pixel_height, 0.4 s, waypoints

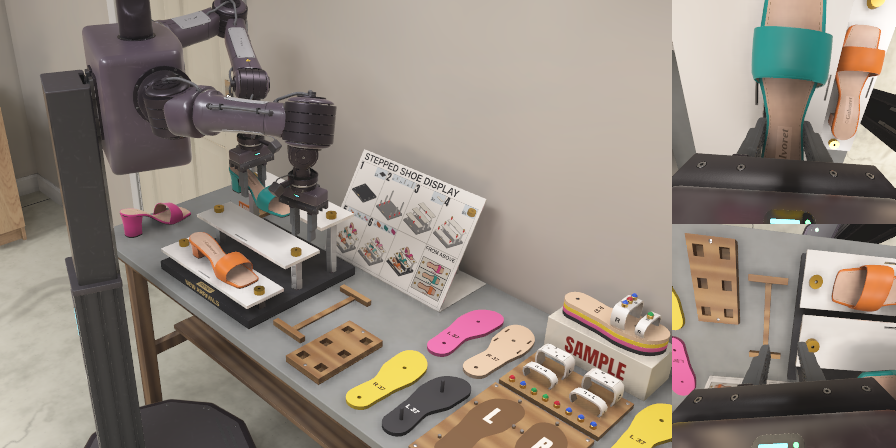R -70 887 1598, 0 100 0, -81 0 59, 36. L -210 883 1824, 0 100 1, -72 1 -70, 45. Base. Camera 1106, 0 48 88, 100 -1 0

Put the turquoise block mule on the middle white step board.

R303232219 L249212165499500500493 B500500500
